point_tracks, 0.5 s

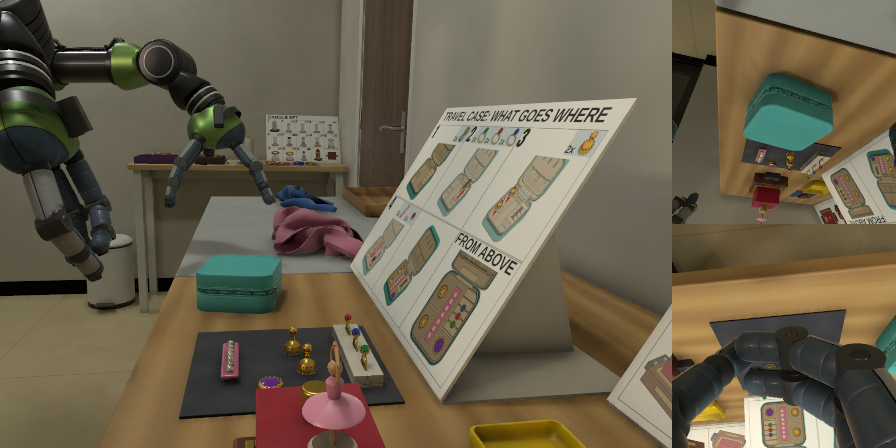R -218 27 469, 35 90 27, -18 -22 96, 0, tips 0 -26 146, 12 -16 131, -12 -16 131. L -178 -44 794, 12 95 -28, 94 -2 33, 126, tips 0 75 145, 12 -74 147, -12 -74 147. Base. Camera 1040, 3 -98 -20
0: (28.6, 128.3, 0.437)
1: (92.8, 255.9, 0.460)
2: (98.7, 249.9, 0.479)
3: (0.000, -0.026, 0.146)
4: (0.012, -0.016, 0.131)
5: (-0.012, -0.016, 0.131)
10: (215.3, 124.9, 0.829)
11: (266.3, 194.6, 0.819)
12: (169.9, 194.8, 0.770)
13: (0.000, 0.075, 0.145)
14: (0.012, -0.074, 0.147)
15: (-0.012, -0.074, 0.147)
base: (0.000, 0.000, 0.000)

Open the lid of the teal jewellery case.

0: (143.9, 132.3, 0.463)
1: (181.8, 251.0, 0.509)
2: (174.7, 244.3, 0.525)
3: (0.000, -0.025, 0.146)
4: (0.012, -0.022, 0.119)
5: (-0.012, -0.022, 0.119)
10: (255.2, 141.9, 0.762)
11: (298.0, 221.8, 0.724)
12: (192.8, 213.0, 0.714)
